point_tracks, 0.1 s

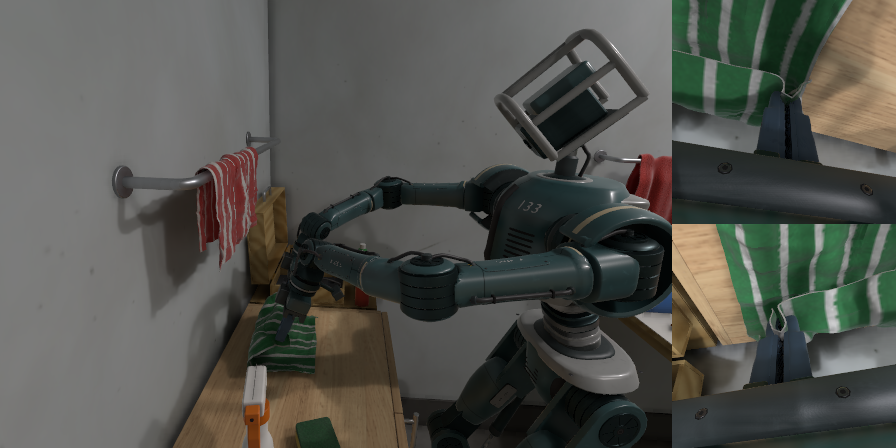R -135 192 1039, -40 88 24, 8 29 -95, 3. L -123 249 875, -40 88 24, 8 29 -95, 2. Base. Camera 585, 3 -95 -30
0: (301.6, 255.8, 1.010)
1: (284.8, 292.6, 1.050)
2: (284.4, 296.6, 1.028)
10: (300.6, 288.3, 0.846)
11: (280.2, 336.1, 0.864)
12: (280.8, 330.5, 0.885)
base: (0.000, 0.000, 0.000)

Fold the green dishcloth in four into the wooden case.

0: (303.9, 259.6, 1.016)
1: (287.6, 296.4, 1.055)
2: (287.3, 300.0, 1.036)
10: (304.4, 292.1, 0.850)
11: (284.8, 339.5, 0.869)
12: (285.1, 334.4, 0.888)
